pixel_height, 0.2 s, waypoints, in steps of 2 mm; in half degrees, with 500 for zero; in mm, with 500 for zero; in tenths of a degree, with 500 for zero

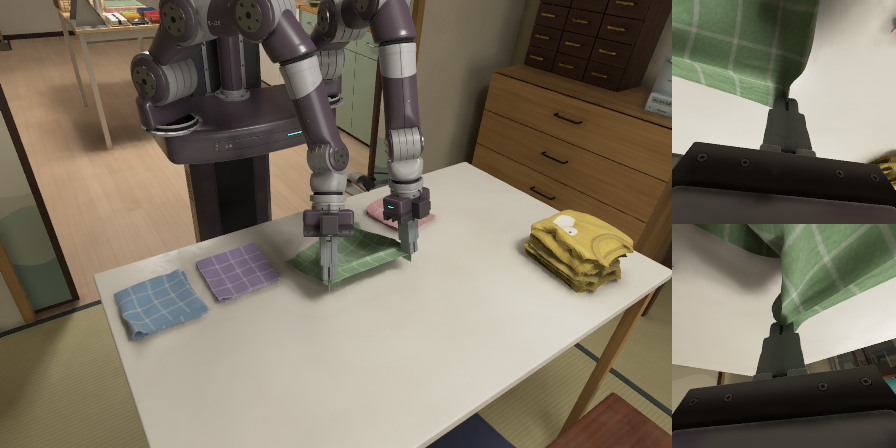R 8 569 679, 4 87 -49, 100 0 7, 2. L 179 573 781, 15 97 -17, 74 1 67, 2. Base. Camera 1420, 2 56 83, 100 -4 0

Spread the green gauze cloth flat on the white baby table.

R332287415498499500498 L415259413500503499498 B500500500
